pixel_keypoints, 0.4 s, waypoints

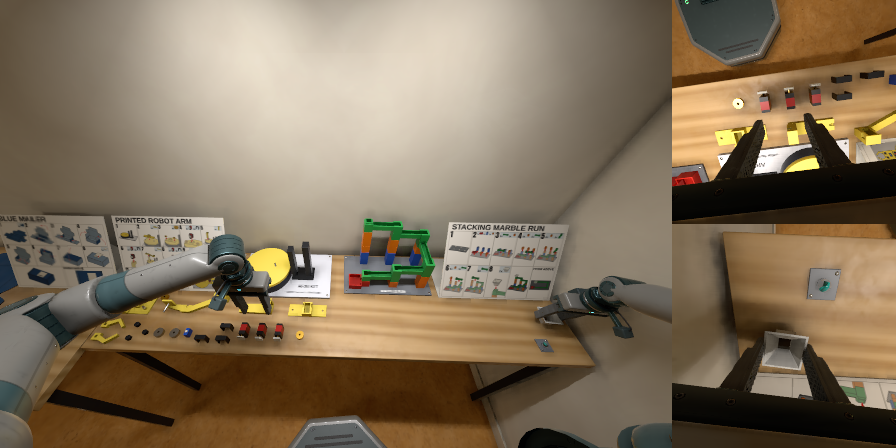R 747 321 785, 3 57 82, -99 -9 10, 56. L -238 254 671, 0 72 69, -100 -2 2, 60. Base. Camera 814, 0 -72 -69

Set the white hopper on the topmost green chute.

R701590471685610476665607473 L409593500407624500433625500 B500500500
